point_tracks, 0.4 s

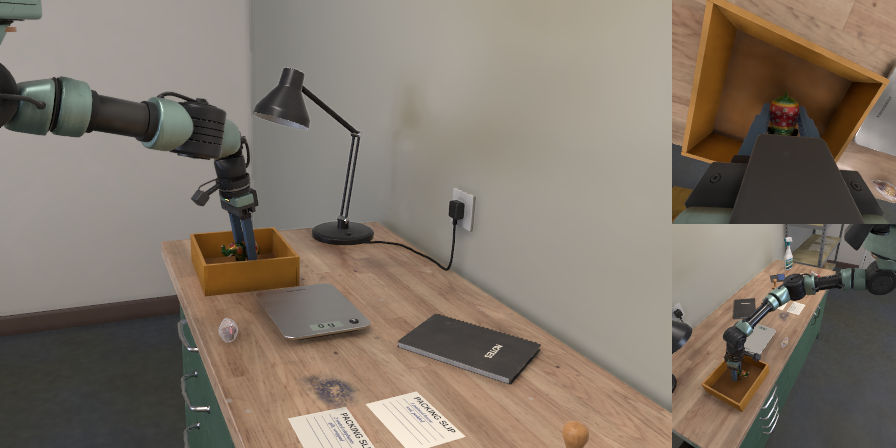R -191 61 1367, 12 92 38, 59 24 -77, 37. Camera 505, 2 -96 -29
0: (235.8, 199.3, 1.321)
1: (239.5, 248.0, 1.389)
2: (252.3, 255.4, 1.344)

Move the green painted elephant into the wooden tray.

0: (235.9, 207.7, 1.326)
1: (243.4, 258.2, 1.380)
2: (247.9, 260.9, 1.364)
